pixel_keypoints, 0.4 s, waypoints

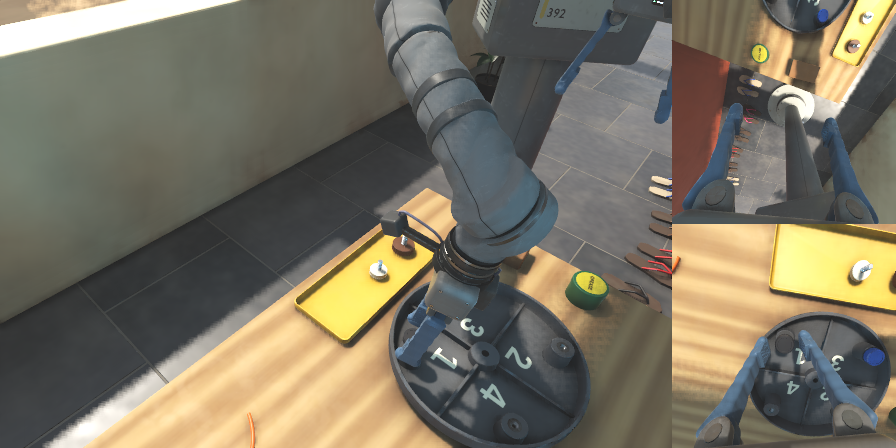R 108 152 639, -22 68 70, 37 -60 71, 46. L 406 -185 695, -7 74 66, -86 -39 34, 124. Camera 1397, 7 -74 -66

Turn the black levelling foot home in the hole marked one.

R595577509575696500579636503 L814186500722291500825334500
